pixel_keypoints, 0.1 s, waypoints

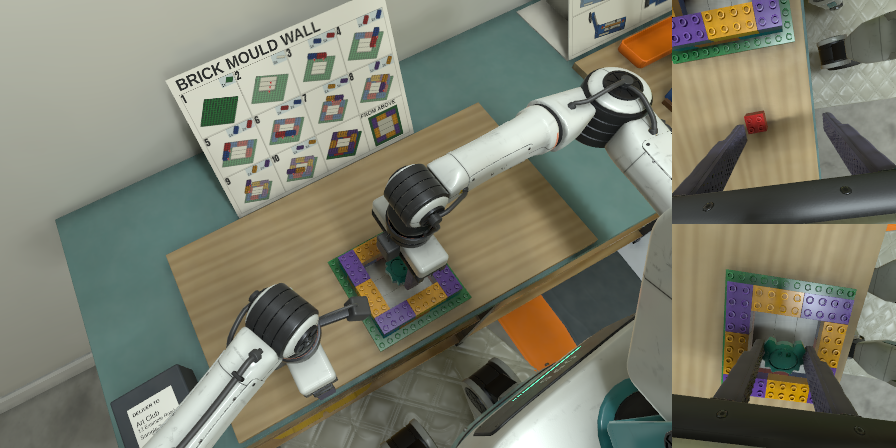R 114 75 785, 6 42 90, 48 78 -40, 52. L -39 211 715, 7 42 90, 47 79 -40, 100. Base. Camera 834, -6 -42 -90

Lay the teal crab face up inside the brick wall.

R569529524554547518574589524 L464677500 B500500500
